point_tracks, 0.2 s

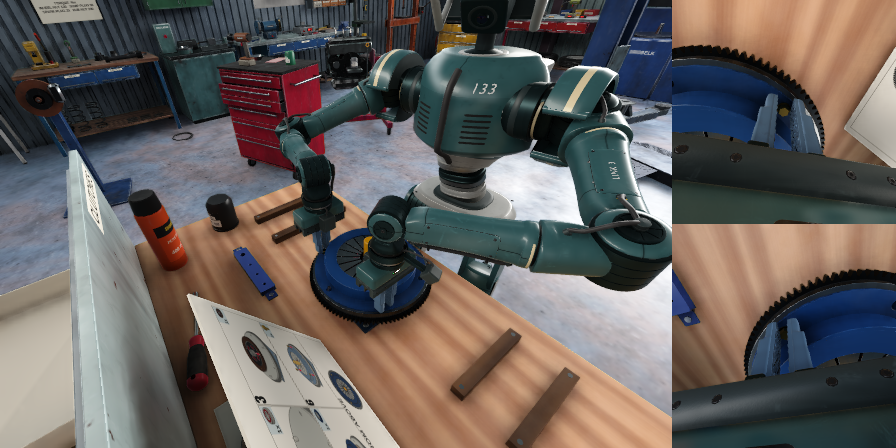R -33 55 764, 6 79 61, 82 -39 43, 10. L 98 159 623, 5 80 59, -79 40 -47, 16. Base. Camera 593, -5 -79 -60
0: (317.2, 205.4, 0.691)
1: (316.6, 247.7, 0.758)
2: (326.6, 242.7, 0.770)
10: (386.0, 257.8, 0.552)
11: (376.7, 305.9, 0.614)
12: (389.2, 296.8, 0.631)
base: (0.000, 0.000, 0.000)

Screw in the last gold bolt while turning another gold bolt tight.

0: (317.1, 206.0, 0.691)
1: (315.2, 249.4, 0.754)
2: (327.9, 242.2, 0.773)
10: (385.6, 258.2, 0.551)
11: (378.8, 304.0, 0.618)
12: (386.3, 299.4, 0.626)
